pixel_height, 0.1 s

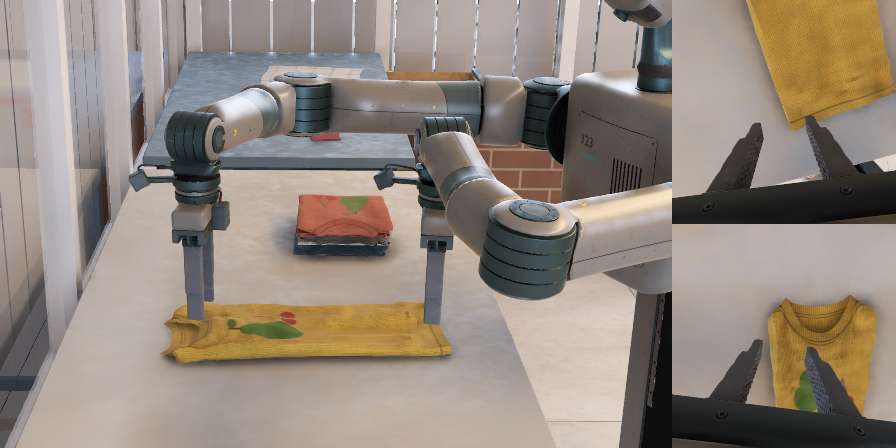R -192 702 1544, 1 100 -1, 11 0 99, 56. L 159 703 1544, -1 100 0, 11 0 99, 56. Base. Camera 792, 1 35 94, 100 -2 0

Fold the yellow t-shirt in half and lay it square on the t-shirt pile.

R212292093500520499500 L420304092500520501500
